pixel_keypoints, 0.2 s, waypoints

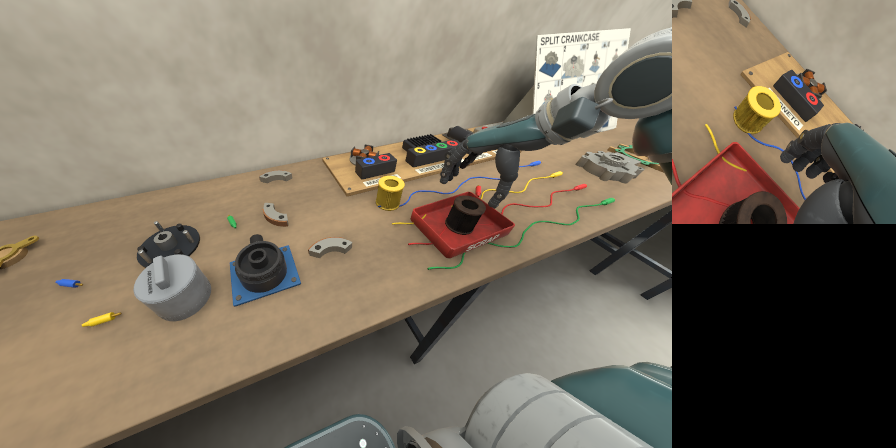R 244 -66 424, 0 71 71, -60 -56 57, 78, tips 14 1 124, 21 94 125, 4 94 125, -13 94 122, -27 91 109. Base. Head -20 45. Camera 351, 0 -71 -71

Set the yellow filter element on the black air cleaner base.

R628329540631443546577415519t500499500i500500500m500500500r500501500l499505498 B500500500
